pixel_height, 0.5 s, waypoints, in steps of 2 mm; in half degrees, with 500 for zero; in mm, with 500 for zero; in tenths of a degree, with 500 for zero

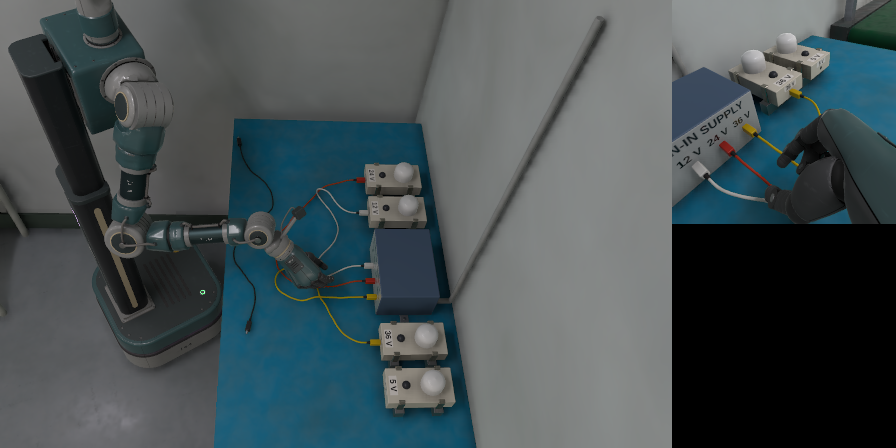R 99 1379 789, 59 75 29, 44 -1 -90, 11, tips 15 28 125, 15 65 126, 7 44 74, -10 40 66, -21 39 59. Base. Camera 2224, 7 82 56, 100 -9 0

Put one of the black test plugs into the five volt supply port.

R290216422500444500499t500500500i500500500m500500500r500500499l500500500 B500500500
